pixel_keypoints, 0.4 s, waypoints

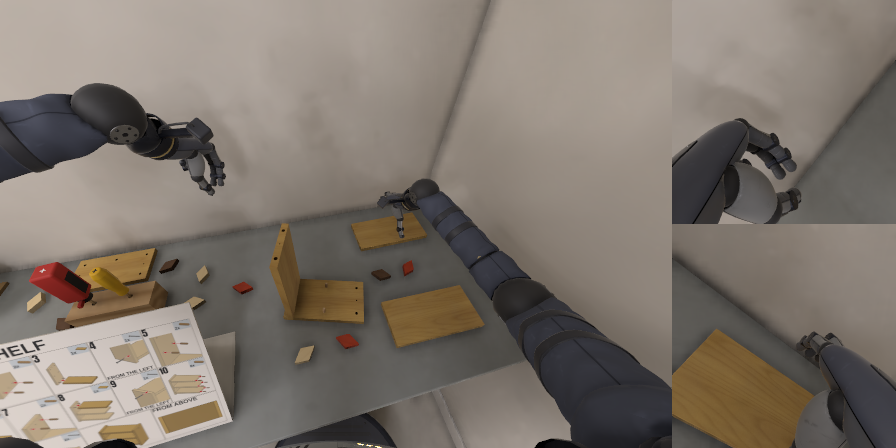R 187 -11 818, 1 70 71, -24 -69 69, 96, tips 15 -36 106, 21 129 107, 4 130 108, -12 131 104, -30 123 85. L -270 -86 528, 0 68 73, -9 73 -68, 16, tips 15 -32 124, 24 -62 125, 6 -62 125, -10 -40 66, -22 -39 59. Base. Head 0 47. Camera 670, 0 -68 -73

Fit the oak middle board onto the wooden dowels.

R558458523559516522546481520t500500499i500500500m500500500r500499500l499502498 L353363499375447504380434495t500500500i500500500m500499500r500500500l500500500 B500500500
